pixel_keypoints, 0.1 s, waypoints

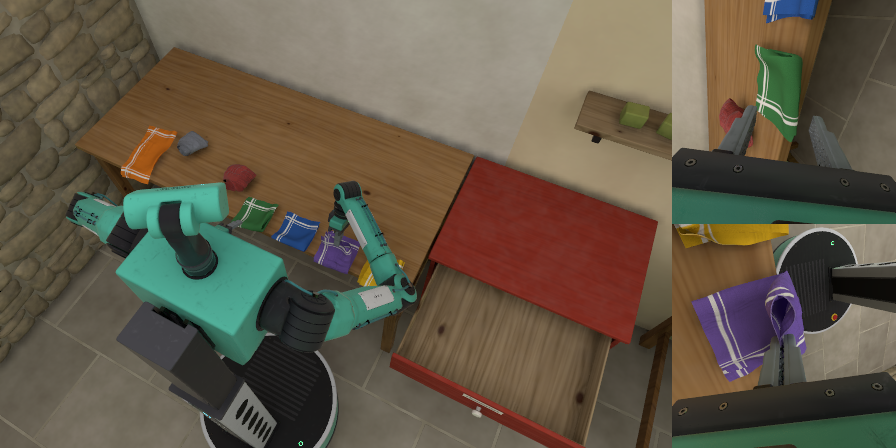R 6 62 1712, -15 79 60, -43 49 -76, 2. L -358 25 1780, 40 -34 85, -22 87 44, 59. Base. Camera 2385, -4 -52 -85

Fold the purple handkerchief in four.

R508482505504520506500527502 L381527499400523500402495500 B500500500
